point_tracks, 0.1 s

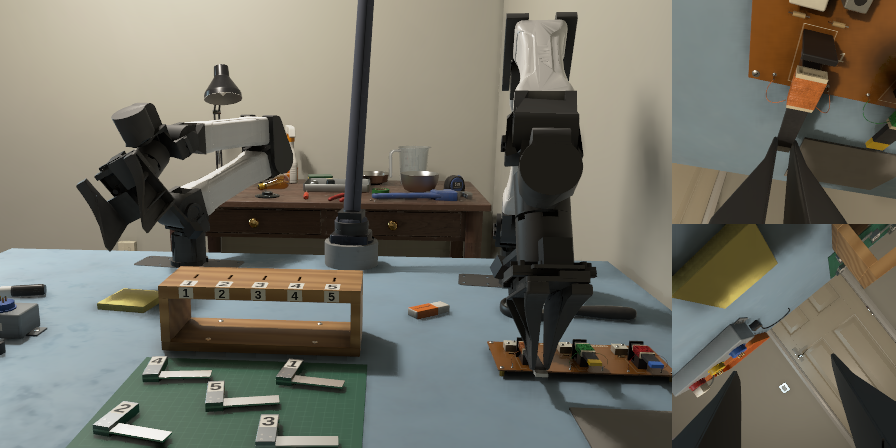R -319 18 988, -11 56 -82, 85 -37 -37, 75. L 218 144 689, -3 97 -25, 100 2 -6, 12. Camera 322, 0 -98 -20
0: (154.6, 193.9, 1.087)
1: (105.7, 245.6, 1.005)
2: (151.1, 223.0, 0.971)
10: (533.0, 248.1, 0.719)
11: (553.2, 357.9, 0.688)
12: (522.9, 357.1, 0.690)

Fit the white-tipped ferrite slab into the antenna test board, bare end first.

10: (532.2, 247.4, 0.722)
11: (550.8, 356.7, 0.692)
12: (523.3, 355.9, 0.694)
